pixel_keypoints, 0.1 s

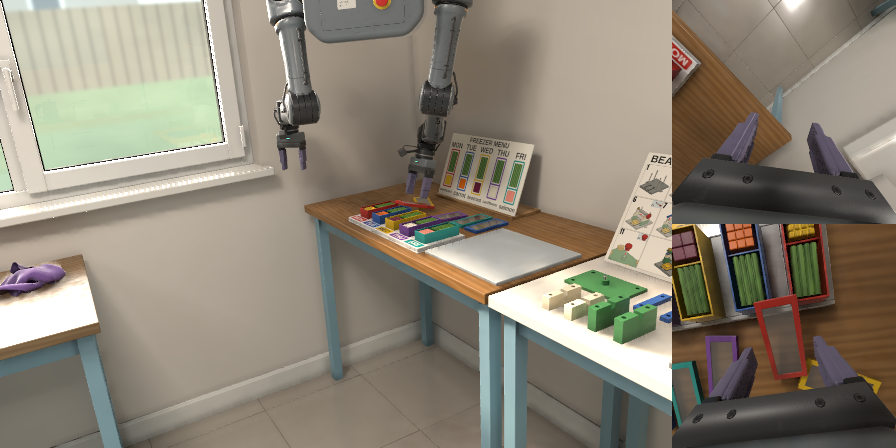R 287 -112 2001, -18 97 16, -47 -23 85, 76. L -154 -212 2063, 9 95 30, -92 -4 40, 66. Base. Camera 1400, -9 -95 -30

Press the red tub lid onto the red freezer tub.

R586402500587455500571448500 L454364500
